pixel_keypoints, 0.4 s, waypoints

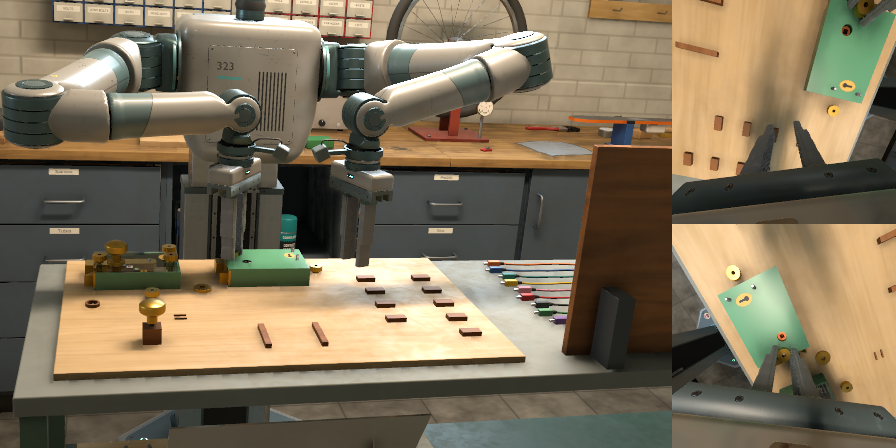R -191 49 1674, -7 96 28, -33 25 -91, 22. L 34 58 1654, -7 96 28, -57 -27 78, 36. Base. Camera 1481, 7 -96 -28

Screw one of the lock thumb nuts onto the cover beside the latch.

R398444501405538491387539510 L523451500 B500500500
